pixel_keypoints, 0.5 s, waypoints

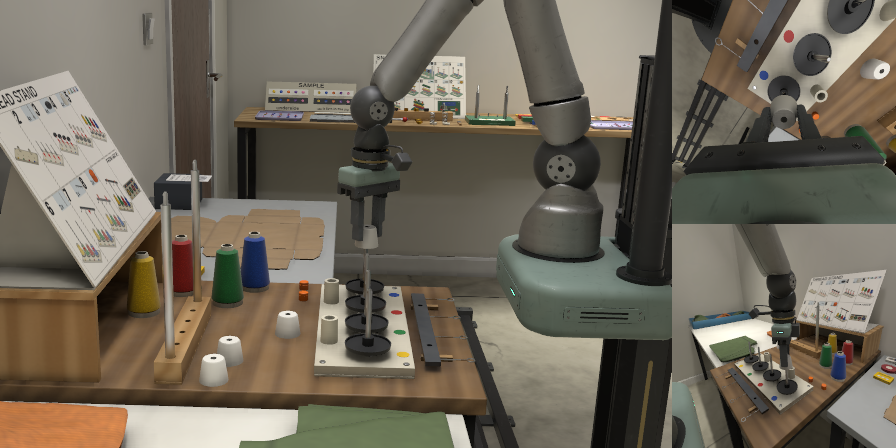R 57 14 1509, -3 96 27, -75 15 -64, 36. Camera 1353, 2 -96 -27

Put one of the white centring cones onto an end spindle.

R531462511538554508520561513
